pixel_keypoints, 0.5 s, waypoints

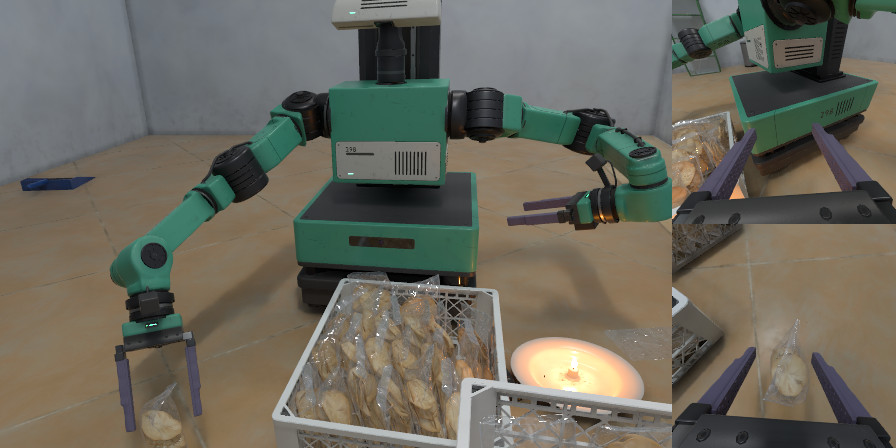R -246 274 722, 20 95 -23, -96 15 -25, 80. L 378 -22 1020, -73 9 68, 62 -34 71, 80. Camera 622, -5 -93 -36

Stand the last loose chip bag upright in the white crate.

R319658500349775492309789507 L746473500692471500675495500
